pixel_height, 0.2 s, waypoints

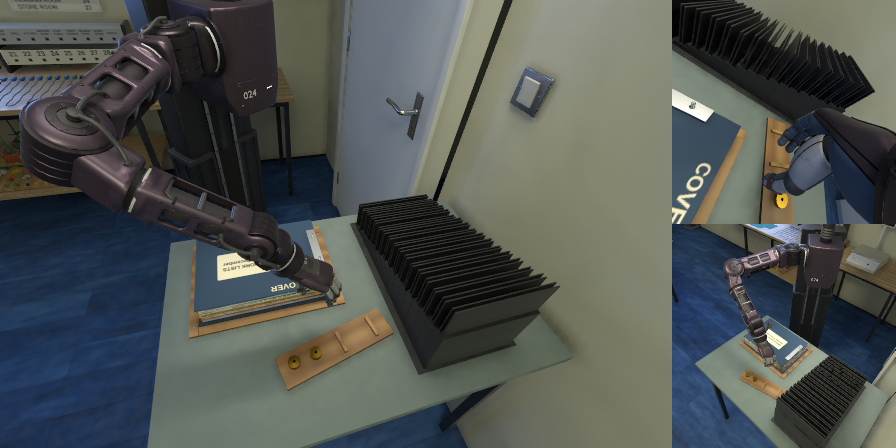R -8 541 360, -1 100 1, 100 1 6, 37, tips 13 14 105, 18 64 105, 3 64 105, -11 65 102, -23 66 92. Base. Camera 660, 4 70 72, 100 -6 0

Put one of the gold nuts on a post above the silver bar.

R315311107499508500501t499500500i500500500m500500500r500501500l500500500 B500500500
